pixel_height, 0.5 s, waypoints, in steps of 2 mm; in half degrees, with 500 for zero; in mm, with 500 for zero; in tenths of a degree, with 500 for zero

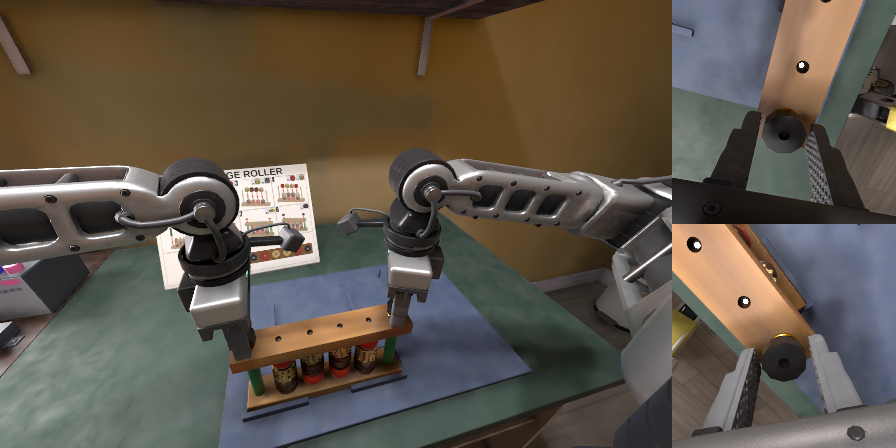R 96 307 265, 0 100 0, 19 0 98, 38. L -129 303 212, 0 100 -1, 28 0 -96, 36. Base. Camera 1219, 0 51 86, 100 0 0

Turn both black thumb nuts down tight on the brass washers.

R396305456500531500483 L241334458500530500485 B500500500
